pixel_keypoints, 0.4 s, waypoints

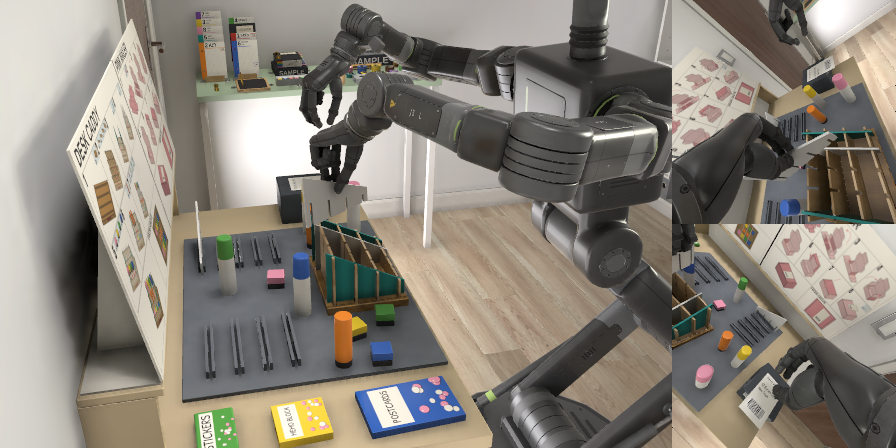R -27 -230 1476, 2 90 43, -90 21 -39, 15, tips 15 32 124, 24 62 125, 6 62 125, -10 41 66, -22 39 60. L 0 -71 1195, -14 89 43, 60 42 -68, 0, tips 15 -40 125, 24 -55 125, 6 -54 126, -10 -43 55, -22 -41 50. Base. Camera 676, -2 -90 -44

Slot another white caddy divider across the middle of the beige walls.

R485263500495342500479346499t500500500r500500499l500500500 L530362510517457511515449514t501482493i498507497m499510495r500501500l500500500 B500500500
